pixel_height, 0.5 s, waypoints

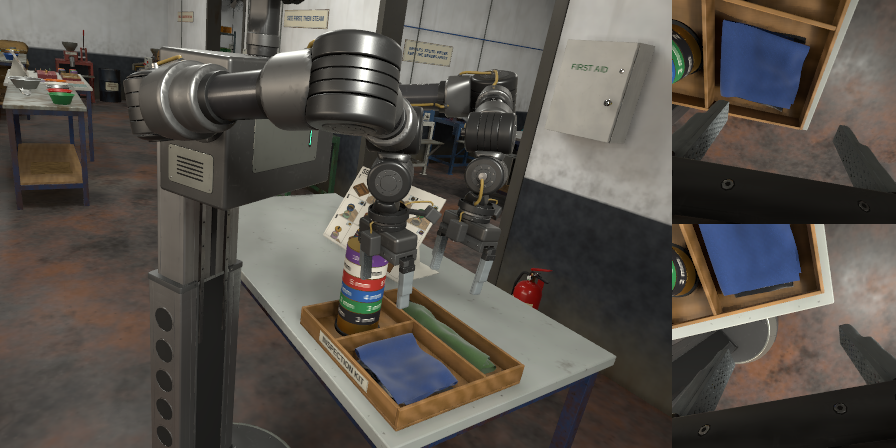R 132 385 772, 10 99 6, 51 0 -86, 103. L 286 388 858, -10 99 -6, 52 0 -86, 103. Base. Camera 654, 4 34 94, 99 -12 0

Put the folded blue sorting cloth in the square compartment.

R373276301500500501505 L459264300501500500505 B500500500
